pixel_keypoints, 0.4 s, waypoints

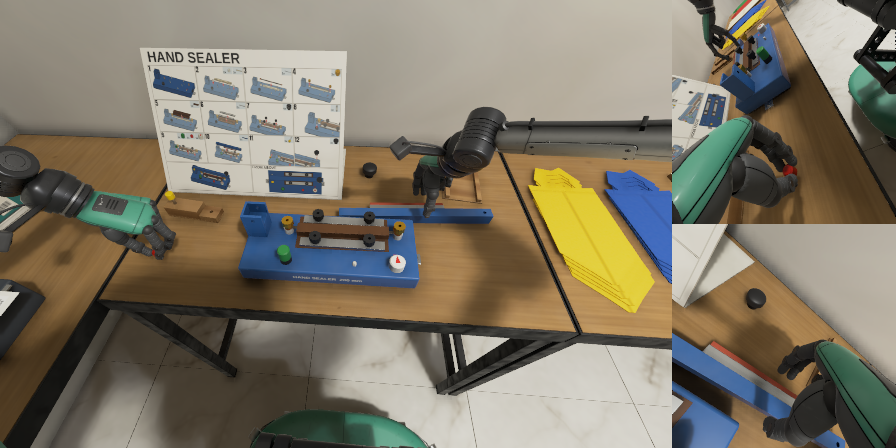R 185 -50 600, 1 72 70, 3 -70 72, 55, tips 15 12 124, 24 82 125, 7 82 125, -10 40 66, -22 40 59. L -348 51 546, 1 62 79, -99 8 -6, 7, tips 15 -34 124, 24 -55 125, 6 -57 125, -10 -40 59, -21 -40 53. Base. Head 4 43. Camera 494, -1 -62 -79

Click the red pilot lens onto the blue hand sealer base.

R599387500590483496583446504t500500500i500500500m500500500r500500500l500500500 L279473489313536491323534490t502488496i498506498m500505498r499498497l500499498
